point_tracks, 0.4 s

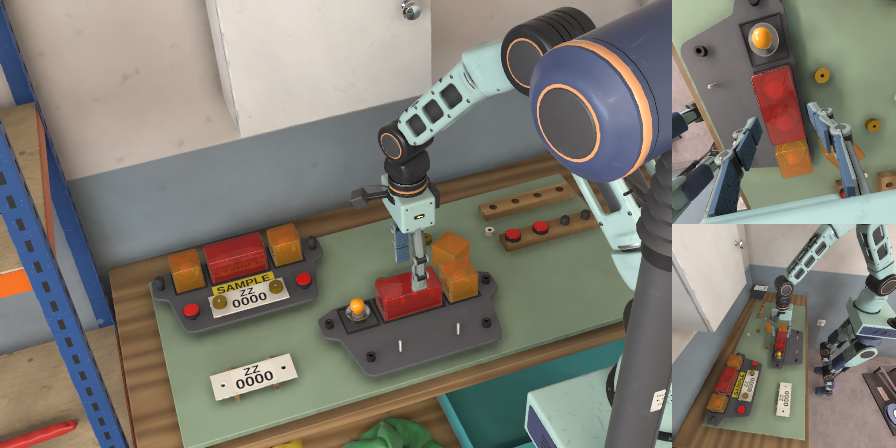R 132 74 1550, 8 76 65, -32 -60 73, 67. Base. Camera 1187, -8 -76 -64
0: (407.6, 213.4, 1.471)
1: (419.0, 280.8, 1.518)
2: (400.3, 249.8, 1.581)
base: (0.000, 0.000, 0.000)

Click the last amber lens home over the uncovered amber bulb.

0: (429.5, 184.7, 1.510)
1: (445.7, 249.6, 1.558)
2: (415.0, 223.9, 1.617)
